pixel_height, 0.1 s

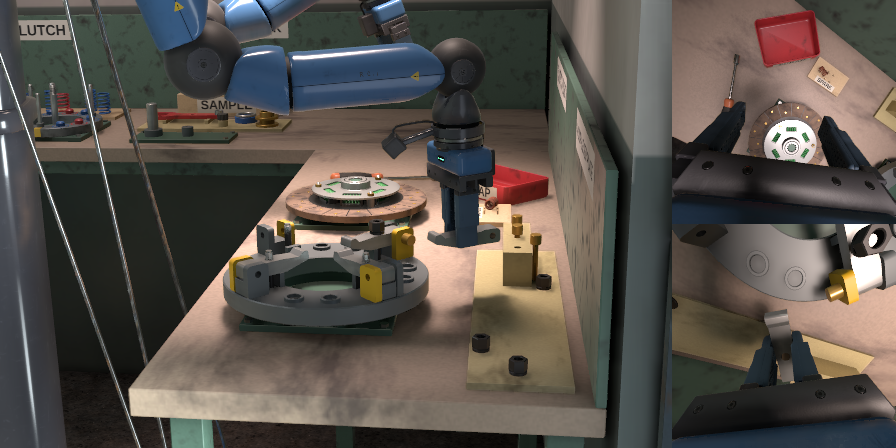R 157 415 1377, 4 100 1, -36 0 93, 22. L 114 267 1914, 33 95 2, 23 -5 -97, 94. Base. Camera 511, -1 28 96, 100 2 0

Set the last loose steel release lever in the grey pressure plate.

R424218116499456500478 L403068244 B500500500
